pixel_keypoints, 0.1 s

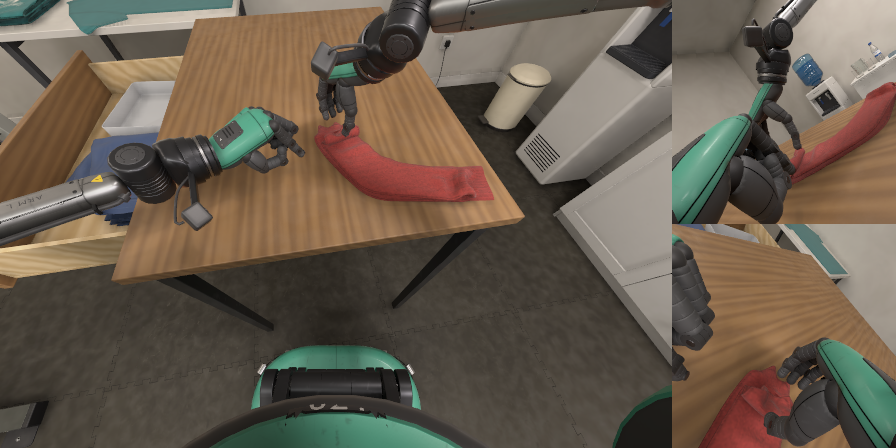R 2 -204 466, -4 47 88, -57 -73 37, 44, tips 15 17 124, 21 77 126, 4 76 126, -13 76 122, -27 79 109. L -68 -128 419, 58 1 81, -57 72 40, 0, tips 21 -44 81, 17 -48 125, 6 -44 74, -10 -40 66, -22 -39 60. Base. Head 0 46. Camera 1186, 0 -51 -86

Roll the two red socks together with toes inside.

R499248522508361508490337515t500500500i500500500m500500500r500499501l500499500 L399359500t500500500i500500500m500501500r500500500l500500500 B500500500 E500499
